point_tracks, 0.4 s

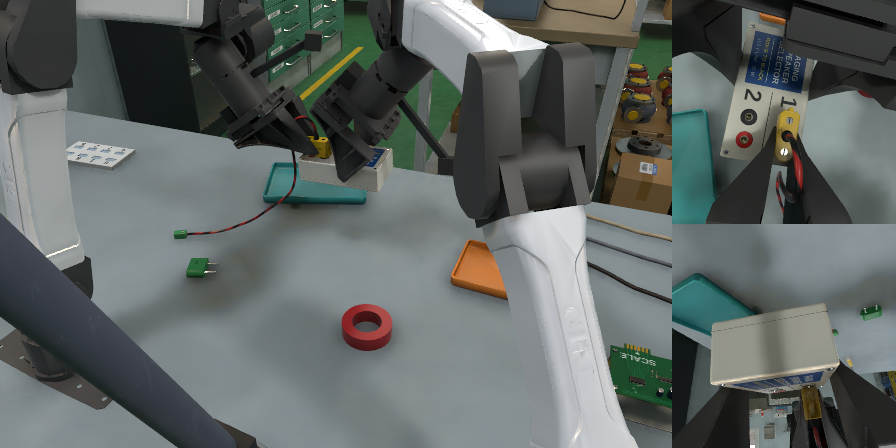R 26 -87 788, -54 47 70, -40 58 -71, 65. L -31 -110 780, 58 77 28, -39 56 -73, 13. Camera 520, -2 -82 -57
0: (406.8, 109.8, 0.705)
1: (364.3, 147.4, 0.818)
2: (341.9, 177.6, 0.758)
10: (260.4, 72.5, 0.746)
11: (307.9, 150.1, 0.767)
12: (317.8, 139.2, 0.792)

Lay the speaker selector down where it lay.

0: (407.5, 110.1, 0.705)
1: (363.9, 149.0, 0.815)
2: (343.9, 175.4, 0.763)
10: (263.6, 70.5, 0.742)
11: (310.6, 147.8, 0.771)
12: (317.6, 140.0, 0.788)
